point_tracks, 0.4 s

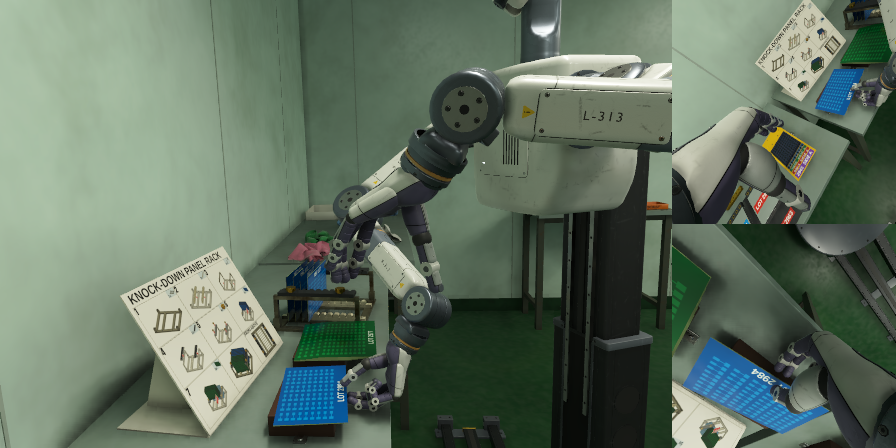R 28 322 947, -92 38 6, 38 91 15, 18, tips 15 30 124, 24 63 125, 6 64 125, -10 40 66, -22 39 60. L 65 64 592, 4 99 17, 81 6 -58, 96, tips 15 12 123, 21 -106 124, 4 -106 125, -13 -107 122, -28 -104 102. Base. Camera 1336, -5 -99 -16
0: (407.2, 366.2, 0.940)
1: (345.9, 379.9, 0.944)
2: (353.2, 396.7, 0.950)
3: (0.015, 0.030, 0.124)
4: (0.024, 0.063, 0.125)
5: (0.006, 0.064, 0.125)
6: (-0.010, 0.040, 0.066)
7: (-0.022, 0.039, 0.060)
10: (386.1, 176.6, 0.572)
11: (433.1, 281.7, 0.558)
12: (349.1, 269.8, 0.625)
13: (0.015, 0.012, 0.123)
14: (0.021, -0.106, 0.124)
15: (0.004, -0.106, 0.125)
16: (-0.013, -0.107, 0.122)
17: (-0.028, -0.104, 0.102)
base: (0.000, 0.000, 0.000)

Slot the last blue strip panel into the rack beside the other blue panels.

0: (403.9, 366.5, 0.940)
1: (342.8, 380.2, 0.945)
2: (350.1, 397.0, 0.950)
7: (-0.021, 0.039, 0.060)
10: (386.0, 176.7, 0.572)
11: (432.9, 281.8, 0.558)
12: (348.9, 269.9, 0.625)
